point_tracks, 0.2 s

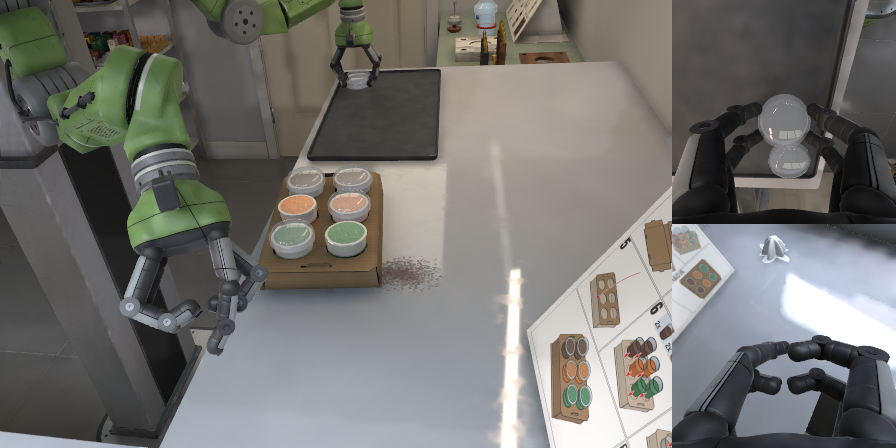R -112 106 510, 31 94 -16, -93 27 -23, 0, tips 0 0 147, 18 11 108, -18 11 108, -18 -11 108. L 56 -371 1432, 10 82 57, -98 -1 19, 48, tips 19 32 146, 18 -32 146, -18 -32 146, -18 33 146. Base. Camera 545, -9 -82 -56
0: (177.3, 216.1, 0.529)
1: (222.7, 335.5, 0.512)
2: (201.2, 342.4, 0.507)
3: (0.000, 0.000, 0.147)
4: (0.018, 0.011, 0.108)
5: (-0.018, 0.011, 0.108)
6: (-0.018, -0.011, 0.108)
10: (353.0, 30.9, 1.364)
11: (343.7, 78.8, 1.438)
12: (369.9, 77.8, 1.425)
13: (0.019, 0.032, 0.146)
14: (0.018, -0.032, 0.146)
15: (-0.018, -0.032, 0.146)
16: (-0.018, 0.033, 0.146)
base: (0.000, 0.000, 0.000)

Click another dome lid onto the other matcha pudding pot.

0: (177.0, 216.2, 0.529)
1: (222.5, 335.7, 0.512)
2: (200.9, 342.6, 0.507)
4: (0.018, 0.011, 0.109)
10: (352.6, 27.7, 1.360)
11: (345.8, 75.8, 1.432)
12: (366.9, 75.0, 1.422)
14: (0.018, -0.031, 0.146)
15: (-0.018, -0.030, 0.146)
16: (-0.018, 0.031, 0.146)
